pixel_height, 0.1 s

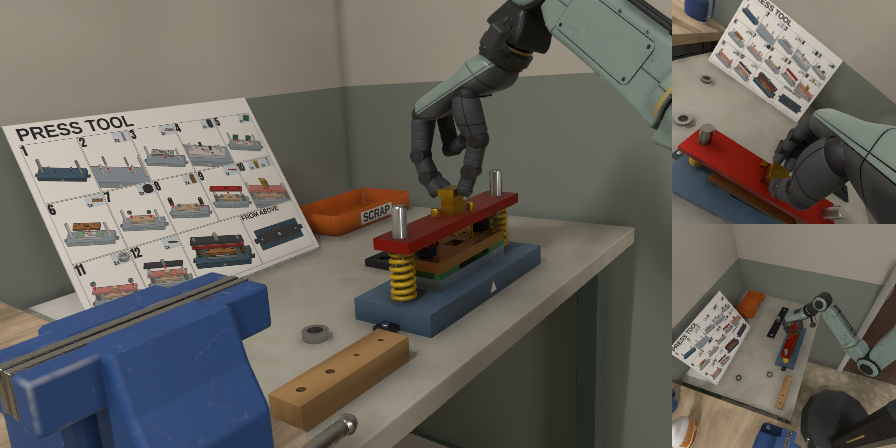R 138 159 810, -1 100 -3, -74 2 67, 19, tips 20 36 149, 31 73 150, 9 74 150, -13 52 67. Base. Camera 306, -2 24 97, 100 8 0

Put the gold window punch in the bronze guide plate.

R450189137500500500485t502519494i498490497m499490496r500500500
